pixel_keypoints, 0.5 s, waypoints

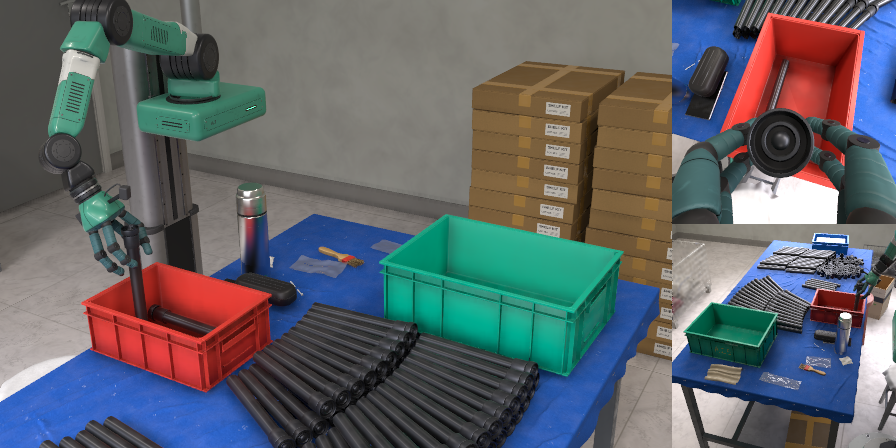R -409 71 1705, 52 83 20, -27 38 -88, 45, tips 19 -31 146, 18 31 146, -18 31 146, -18 -30 146. Camera 1642, -3 -92 -39

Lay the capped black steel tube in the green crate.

R245517522305545504289567501t500500500i500500500m500499500r500500500
